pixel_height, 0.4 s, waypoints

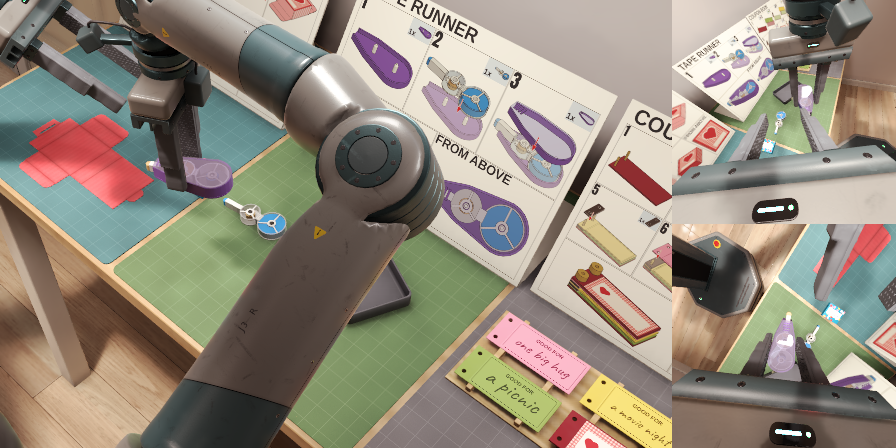R -180 802 786, 0 100 -1, 25 1 97, 43. L -257 734 867, 79 59 -20, -24 0 -97, 60. Base. Camera 999, 1 76 65, 100 -2 0

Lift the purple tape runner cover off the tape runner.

R184170189501500501490 L126156180485500444500 B500500500
